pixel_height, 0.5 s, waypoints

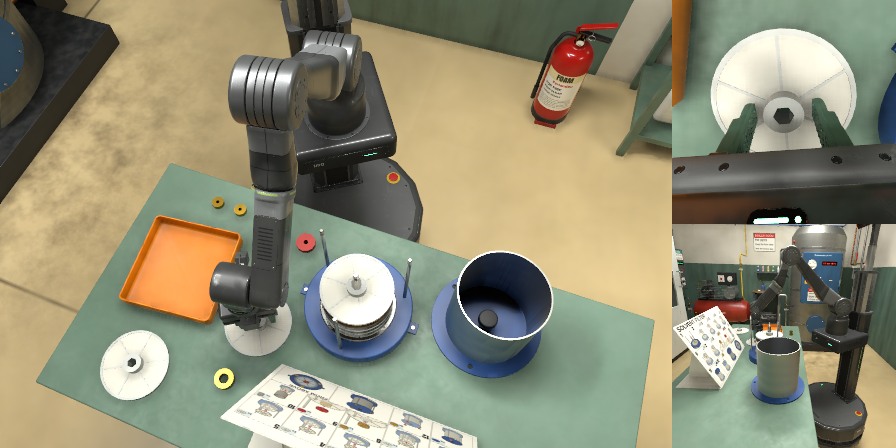R -244 1149 353, 0 100 1, 98 0 18, 56. Base. Camera 1170, -5 89 45, 100 6 0

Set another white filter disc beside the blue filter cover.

R293289177500502500500 B500500500
